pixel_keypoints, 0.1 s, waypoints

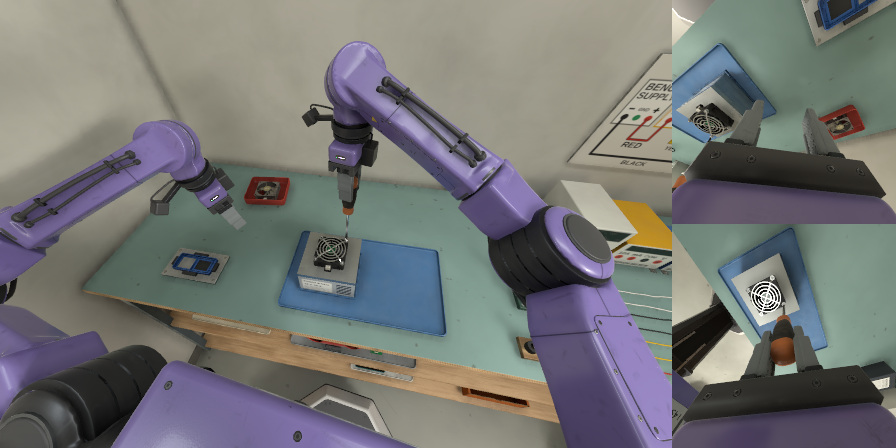R 28 -73 508, 1 65 76, 40 -70 59, 29. L -248 -22 580, 16 53 83, -63 -59 49, 56. Base. Head 16 50. Camera 642, 0 -64 -77

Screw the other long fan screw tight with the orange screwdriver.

R514374514509460517514443506 L366435500 B500500500 E498500
